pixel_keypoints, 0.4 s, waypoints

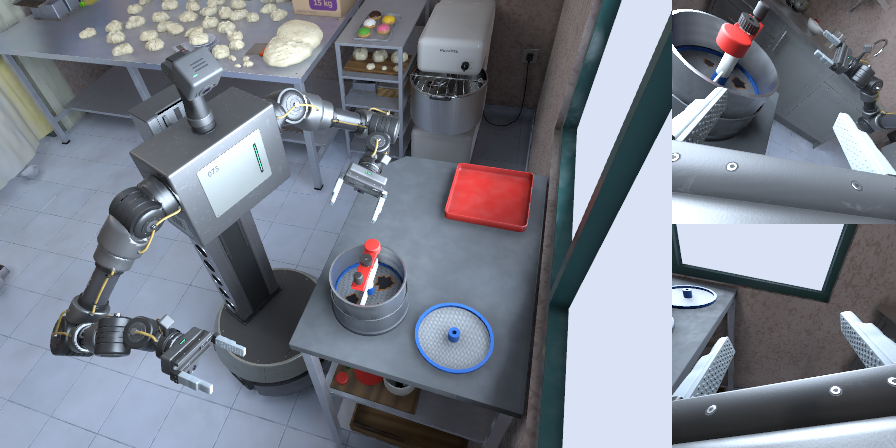R -236 305 957, 92 27 -29, -38 38 -85, 110. L 47 -41 1211, -34 84 -42, -91 -40 -7, 110. Camera 1066, -11 -66 -74

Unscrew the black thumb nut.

R342683500405685500369744500 L533422442506480479535492456
